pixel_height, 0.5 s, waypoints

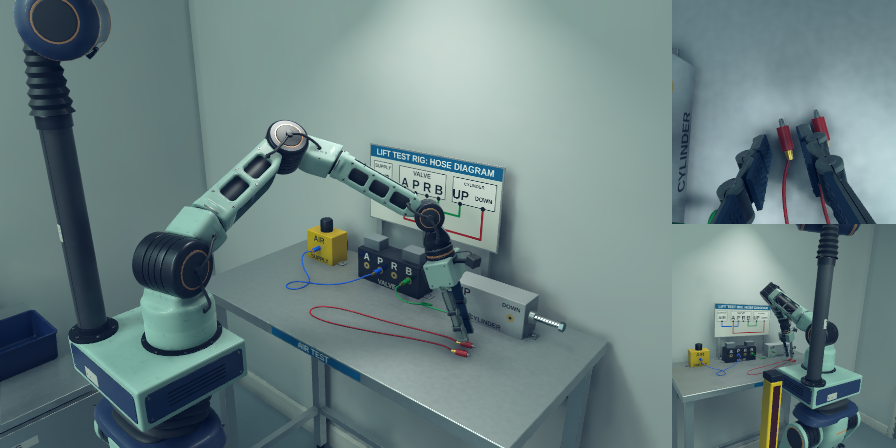R 283 691 1144, 30 94 -17, -47 -1 -88, 30. Base. Camera 738, -1 35 94, 100 2 0

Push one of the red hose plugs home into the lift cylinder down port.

R462337023500500500470
